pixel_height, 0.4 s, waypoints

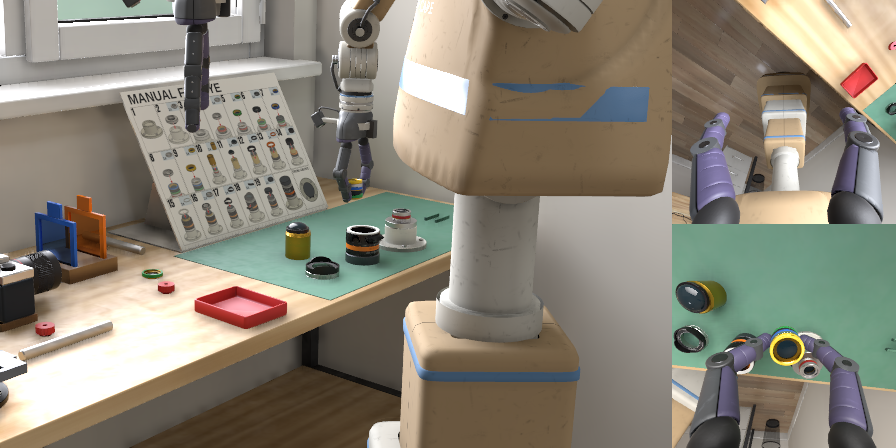R 44 448 1859, 0 100 0, 51 0 86, 28, tips 0 -21 146, 0 24 146. L -150 195 1186, 0 100 0, -5 0 100, 126, tips 0 75 146, 0 -74 147. Base. Camera 546, 1 26 96, 100 -3 0

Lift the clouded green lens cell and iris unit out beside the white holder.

R335211058500499500485t500509497i500486496 L197107351500500500500 B501500500
